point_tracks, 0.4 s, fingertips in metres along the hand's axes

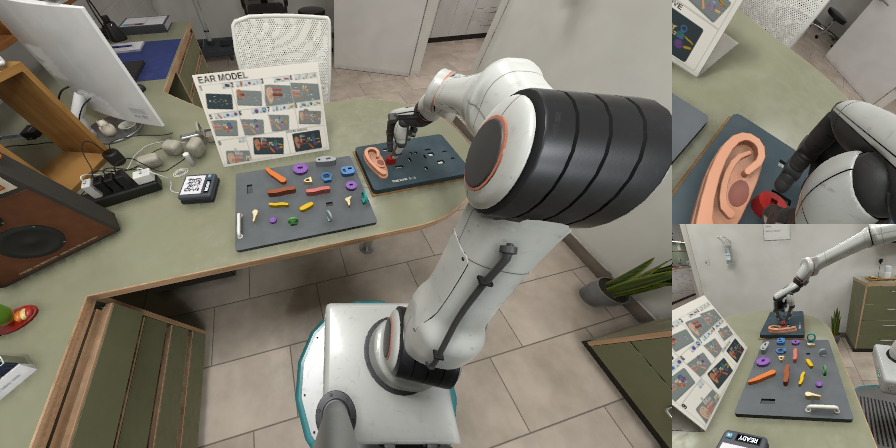R 201 -258 797, -1 56 83, -19 -82 55, 5, tips 21 49 176, 22 87 178, 9 62 106, -14 57 93, -30 56 84. Camera 602, 0 -56 -83
0: (400.4, 118.2, 0.698)
1: (393.0, 152.4, 0.791)
2: (390.6, 148.0, 0.804)
3 thumb: (0.021, 0.049, 0.176)
4 index: (0.022, 0.087, 0.178)
5 middle: (0.009, 0.062, 0.106)
6 ring: (-0.014, 0.057, 0.093)
7 little: (-0.030, 0.056, 0.084)

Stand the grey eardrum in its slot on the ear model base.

0: (390.2, 125.6, 0.673)
1: (383.1, 159.4, 0.768)
2: (382.5, 155.4, 0.779)
3 thumb: (0.022, 0.062, 0.172)
4 index: (0.024, 0.070, 0.173)
5 middle: (0.009, 0.062, 0.100)
6 ring: (-0.014, 0.057, 0.089)
7 little: (-0.029, 0.056, 0.080)
